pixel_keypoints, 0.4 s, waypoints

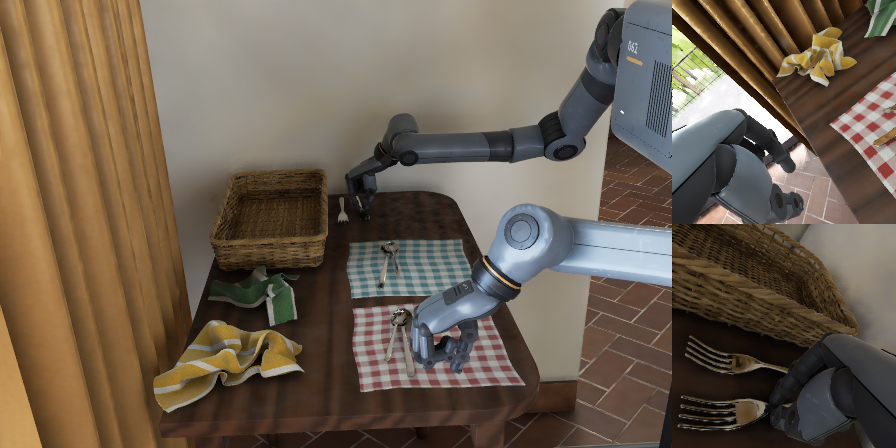R 64 -45 1679, 3 92 40, -87 -17 46, 0, tips 15 39 123, 24 54 125, 6 45 63, -14 43 56. L 144 188 919, 4 91 41, 100 -4 0, 10, tips 17 -28 124, 25 -65 124, 6 -44 75, -13 -40 66. Base. Camera 648, -4 -92 -40

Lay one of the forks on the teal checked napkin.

R524395496529466495520463497t505514495i499485494m500500500r500500500 L607590500617705500591706500t500500500i500500500m500500500r500500500 B500500500
